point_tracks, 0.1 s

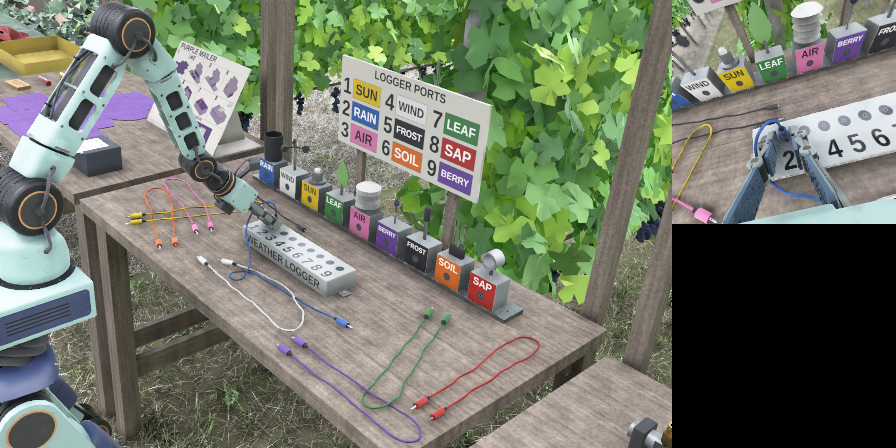R -162 -9 1873, 50 45 74, 65 37 -66, 23. Base. Camera 922, 5 -89 -45
0: (240.1, 196.5, 1.784)
1: (263.9, 216.3, 1.887)
2: (274.2, 222.8, 1.859)
base: (0.000, 0.000, 0.000)

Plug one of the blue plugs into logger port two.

0: (239.5, 196.1, 1.782)
1: (263.5, 215.9, 1.886)
2: (273.7, 222.4, 1.857)
